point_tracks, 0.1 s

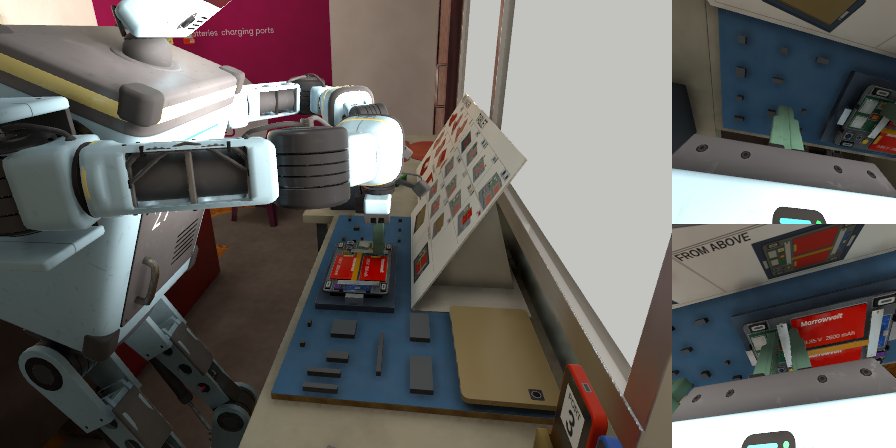R 88 45 885, 4 92 40, -16 40 -90, 17. L 80 -37 1031, 4 91 41, -16 41 -90, 0. Base. Camera 460, -4 -91 -40
0: (377.6, 189.7, 0.838)
1: (378.4, 241.3, 0.902)
2: (377.2, 249.2, 0.869)
10: (367.9, 158.6, 0.982)
11: (368.2, 209.1, 1.022)
12: (368.9, 206.0, 1.040)
base: (0.000, 0.000, 0.000)

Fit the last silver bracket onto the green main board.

0: (373.0, 188.5, 0.838)
1: (374.0, 240.1, 0.902)
2: (372.7, 248.1, 0.869)
